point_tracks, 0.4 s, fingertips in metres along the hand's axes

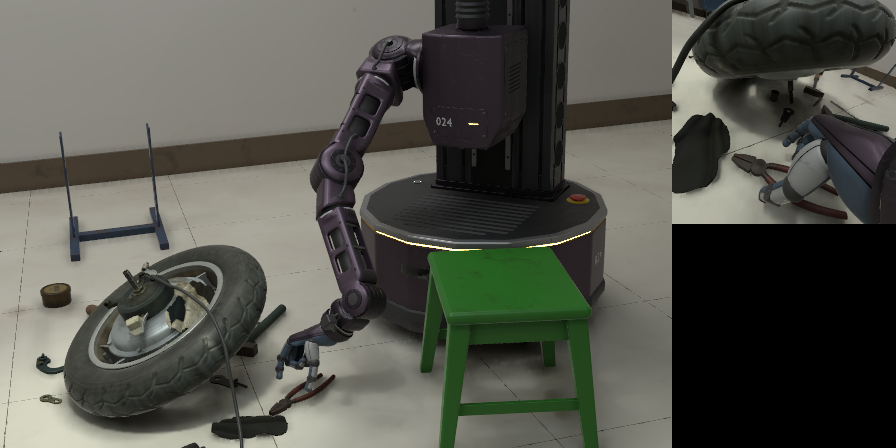R -77 284 1768, -26 97 1, -77 -21 61, 39, tips 13 3 105, 13 74 105, 5 36 63, -9 34 56, -18 33 50. Camera 877, -4 -95 -32
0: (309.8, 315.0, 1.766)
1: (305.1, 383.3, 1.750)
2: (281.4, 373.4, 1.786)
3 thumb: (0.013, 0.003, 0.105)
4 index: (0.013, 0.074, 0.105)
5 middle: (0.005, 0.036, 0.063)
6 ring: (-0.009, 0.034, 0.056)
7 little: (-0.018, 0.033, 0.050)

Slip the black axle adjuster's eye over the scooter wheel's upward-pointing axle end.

0: (278.6, 315.5, 1.821)
1: (265.3, 380.0, 1.797)
2: (247.3, 371.8, 1.825)
3 thumb: (0.013, 0.013, 0.105)
4 index: (0.013, 0.064, 0.105)
5 middle: (0.005, 0.036, 0.061)
6 ring: (-0.009, 0.034, 0.054)
7 little: (-0.018, 0.033, 0.049)
